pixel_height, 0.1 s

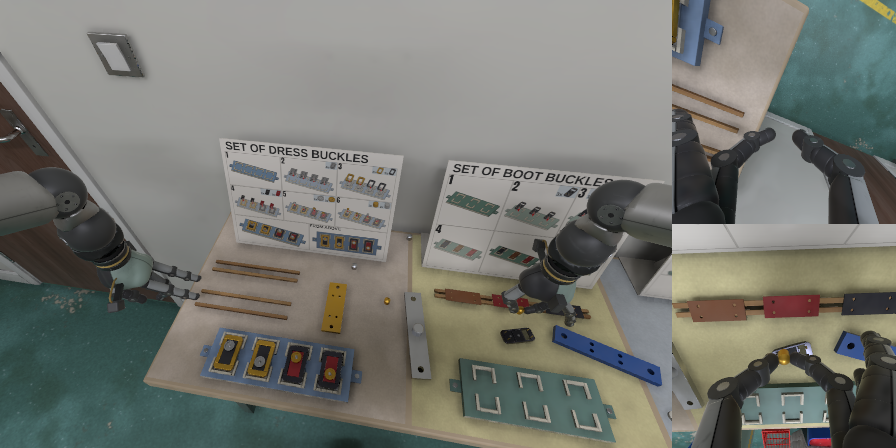R 401 638 318, 1 100 1, 99 -1 -11, 11, tips 0 -15 145, 23 88 139, 0 14 147, -23 88 139. L -409 635 344, 0 100 1, -98 0 -19, 18, tips 0 19 145, 23 -101 131, 0 -17 147, -23 -100 131. Base. Head -3 49. Camera 718, 0 75 66, 100 0 0

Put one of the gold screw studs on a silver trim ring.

R494312080500484501489t500503499i500500500m500494498r500500500 L149296083500500500501t500500500i500498498m500500500r500497497 B500500500
